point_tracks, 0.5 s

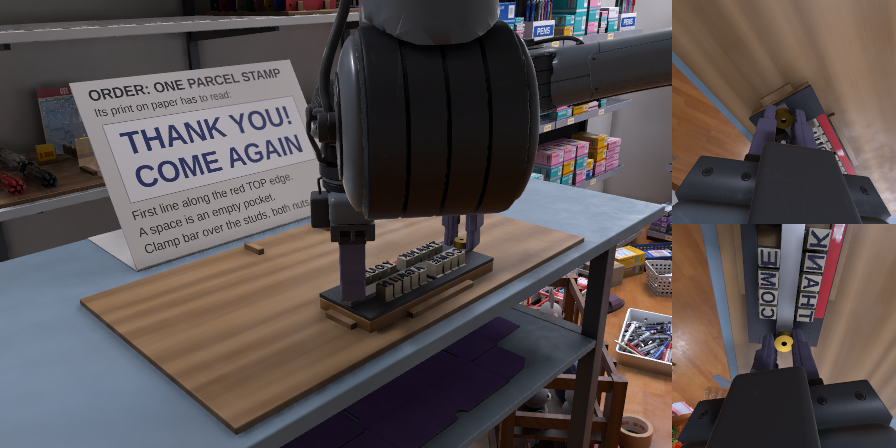R 179 18 880, 3 94 35, -84 -16 51, 21. L 20 72 745, 3 94 34, -1 -34 94, 22. Base. Camera 1177, -3 -94 -34
0: (464.5, 153.1, 0.838)
1: (475.2, 238.3, 0.869)
2: (447.5, 233.3, 0.890)
10: (349.7, 187.2, 0.704)
11: (350.8, 275.9, 0.764)
12: (352.2, 290.9, 0.725)
base: (0.000, 0.000, 0.000)

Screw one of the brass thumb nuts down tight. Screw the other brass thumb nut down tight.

0: (464.4, 153.4, 0.837)
1: (460.3, 238.9, 0.869)
2: (460.3, 233.8, 0.887)
10: (349.3, 187.2, 0.704)
11: (359.0, 281.5, 0.748)
12: (343.9, 284.8, 0.741)
